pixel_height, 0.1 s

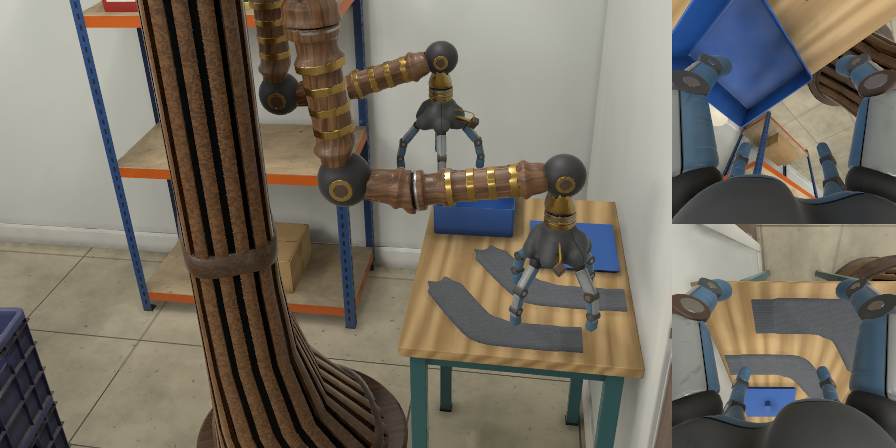R 380 946 1275, 0 100 0, -54 0 84, 181, tips 0 -100 179, 100 0 179, 0 100 179, -100 0 179. L 213 878 1798, 0 100 0, -8 0 -100, 181, tips 0 100 179, 100 0 179, 0 -100 179, -100 0 179. Base. Camera 1054, -3 50 86, 100 7 0

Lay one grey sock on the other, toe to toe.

R554301102500500500486t500506500i489500500m500489500r511500500 L440174168500506499486t500494500i489500500m500511500r511500500 B500500500
